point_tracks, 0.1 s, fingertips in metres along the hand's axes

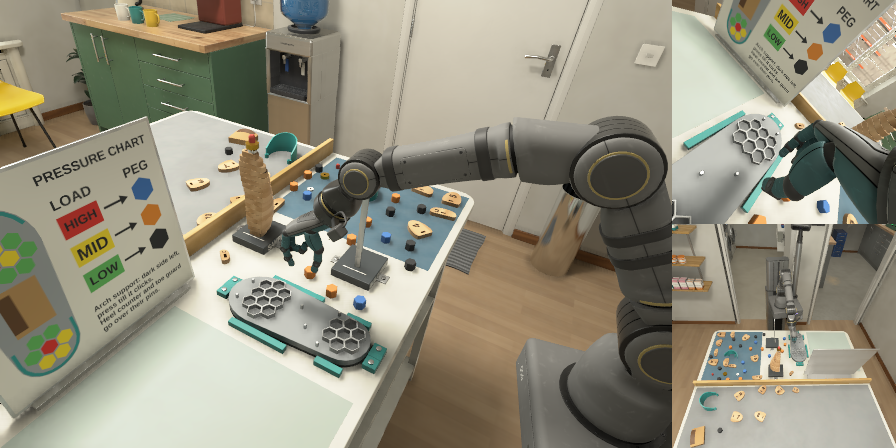R -60 71 740, 0 87 50, -91 -21 36, 21, tips 13 16 105, 13 63 106, 5 37 62. Base. Camera 596, 7 -81 -58
0: (298.8, 203.4, 0.680)
1: (311.8, 265.5, 0.732)
2: (291.8, 260.0, 0.747)
3 thumb: (0.013, 0.016, 0.105)
4 index: (0.013, 0.063, 0.106)
5 middle: (0.005, 0.037, 0.062)
base: (0.000, 0.000, 0.000)

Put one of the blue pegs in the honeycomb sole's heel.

0: (301.2, 219.0, 0.665)
1: (318.2, 285.6, 0.702)
2: (300.4, 279.2, 0.726)
4 index: (0.012, 0.062, 0.106)
5 middle: (0.005, 0.036, 0.062)
